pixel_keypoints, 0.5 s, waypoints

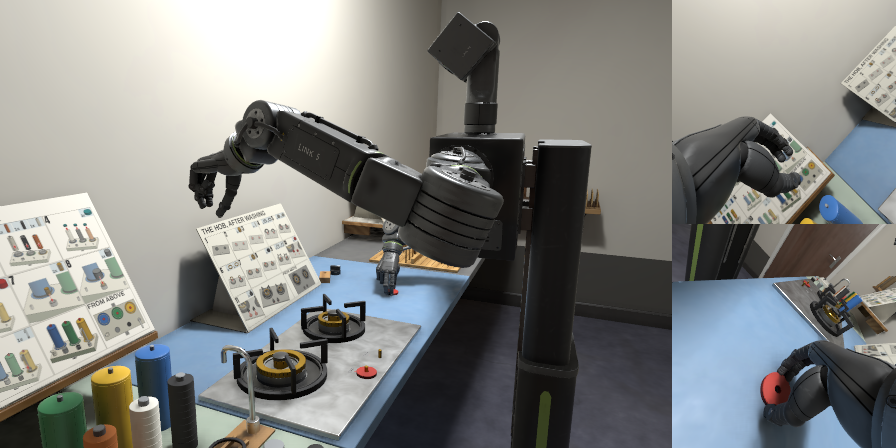R 176 208 1598, 0 98 21, -35 20 -92, 38, tips 13 13 105, 20 63 105, 5 63 105, -8 34 53, -18 33 48. L -205 -30 841, -28 87 40, 76 46 -46, 22, tips 13 -22 104, 20 -56 105, 5 -56 105, -8 -34 55, -18 -33 50. Base. Camera 555, 0 -98 -21

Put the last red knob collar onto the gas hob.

R555528496556580492553587501t500505500i500498500m500497500r500501498l500501498 L392371500384479501370464499t500500500m500500499r500500500l500500500 B500500500
